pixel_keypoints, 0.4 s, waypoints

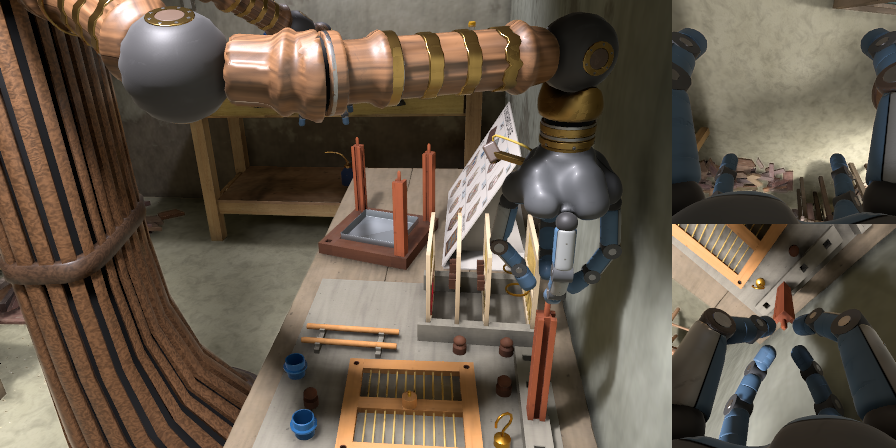R 275 70 742, 7 90 44, 98 3 -20, 33, tips 0 -26 179, 27 0 178, 0 26 179, -27 0 179. L -34 -398 2112, 7 90 44, 62 31 -72, 195, tips 0 110 179, 110 0 179, 0 -110 179, -110 0 179. Camera 673, -7 -90 -44

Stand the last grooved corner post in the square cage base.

R718514534685632532731635531t500501500i500500500m500500500r500500500 L487287500
